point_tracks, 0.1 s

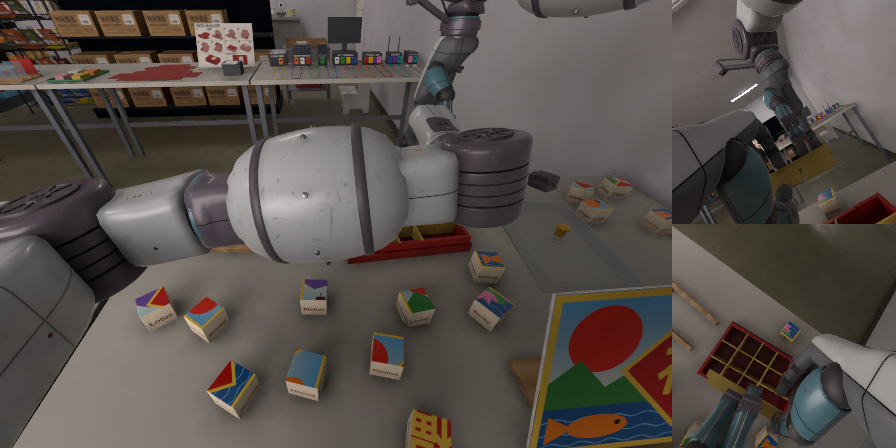R 197 -165 534, 7 99 -10, -9 11 99, 22, tips 21 36 153, 30 79 154, 6 78 154. L 149 -120 526, -4 19 98, 9 98 -19, 13, tips 24 -34 134, 26 -80 136, 9 -55 79. Base. Camera 430, 0 -77 -63
0: (431.5, 77.4, 0.546)
1: (443.4, 131.8, 0.513)
2: (433.4, 140.9, 0.555)
3: (0.021, 0.036, 0.153)
4: (0.030, 0.079, 0.154)
5: (0.006, 0.078, 0.154)
10: (440.7, 124.4, 0.408)
11: (415.6, 167.3, 0.522)
12: (413.0, 150.6, 0.529)
13: (0.024, -0.034, 0.134)
14: (0.026, -0.080, 0.136)
15: (0.009, -0.055, 0.079)
base: (0.000, 0.000, 0.000)

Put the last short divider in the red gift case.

0: (433.8, 86.6, 0.545)
1: (444.0, 142.6, 0.515)
2: (435.3, 149.6, 0.550)
3: (0.021, 0.040, 0.153)
4: (0.030, 0.075, 0.154)
5: (0.006, 0.074, 0.154)
10: (441.0, 124.4, 0.408)
11: (415.3, 163.9, 0.523)
12: (413.7, 153.9, 0.527)
13: (0.024, -0.039, 0.131)
14: (0.027, -0.074, 0.133)
